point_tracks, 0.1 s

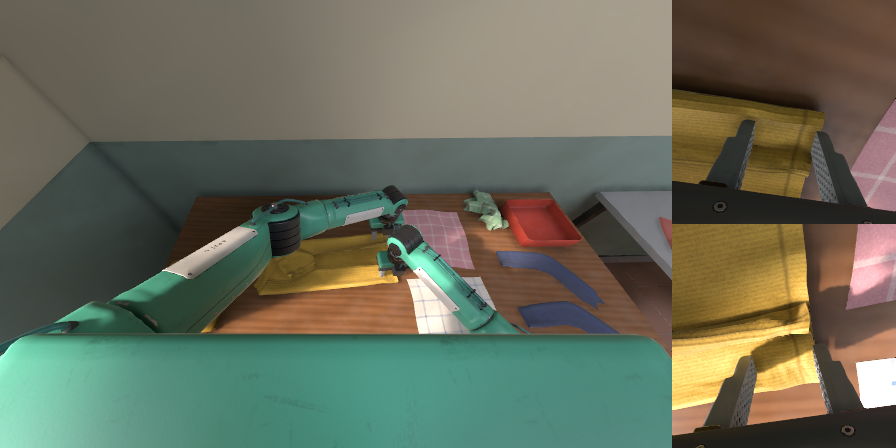R 185 167 779, 0 58 81, 100 -7 5, 47. L 173 48 864, 0 58 81, 100 -8 5, 47. Base. Head 0 54. Camera 1537, 0 -58 -81
0: (396.6, 255.4, 0.681)
1: (379.2, 272.3, 0.777)
2: (398.3, 270.7, 0.781)
10: (386.0, 216.6, 0.766)
11: (388.9, 234.9, 0.866)
12: (371.7, 236.2, 0.862)
base: (0.000, 0.000, 0.000)
head: (0.001, 0.948)

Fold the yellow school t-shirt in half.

0: (396.1, 257.0, 0.689)
1: (378.9, 273.5, 0.785)
2: (397.7, 271.9, 0.789)
10: (385.4, 218.1, 0.773)
11: (388.4, 236.0, 0.873)
12: (371.3, 237.4, 0.870)
